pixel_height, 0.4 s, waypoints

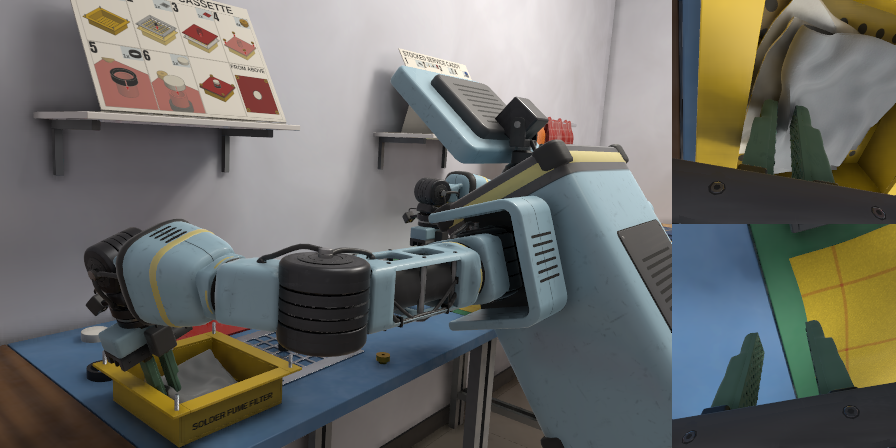R 251 327 1394, 1 100 1, 67 -1 74, 35. L -232 365 761, 21 95 23, 63 -31 71, 12. Base. Camera 410, 1 15 99, 100 -4 0

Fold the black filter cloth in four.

L168384046500501500504 B500500500
